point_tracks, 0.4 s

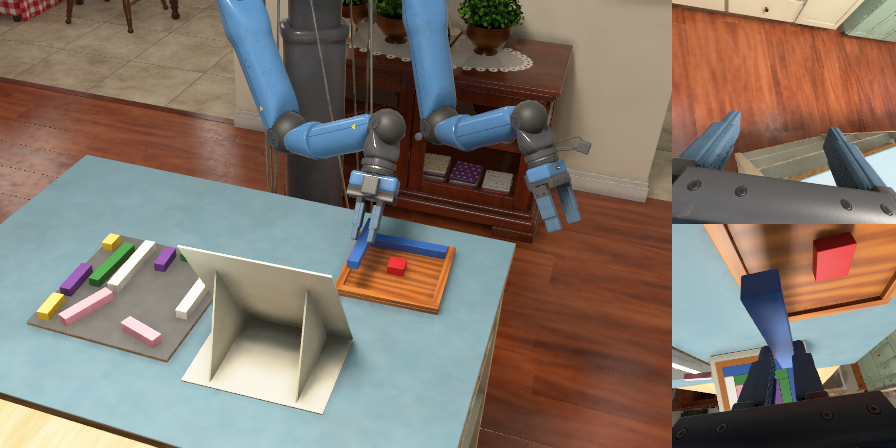R 55 23 1607, -21 97 -7, 95 19 -23, 22. L 470 -6 1664, 31 95 -2, -60 19 -78, 94. Base. Camera 1031, 2 -83 -56
0: (375.1, 176.1, 1.615)
1: (352.3, 232.4, 1.612)
2: (372.7, 236.5, 1.602)
10: (544.0, 164.8, 1.666)
11: (551.6, 225.1, 1.620)
12: (572.9, 215.0, 1.708)
base: (0.000, 0.000, 0.000)

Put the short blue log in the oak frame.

0: (424.2, 182.7, 1.609)
1: (403.4, 239.8, 1.604)
2: (421.9, 243.2, 1.596)
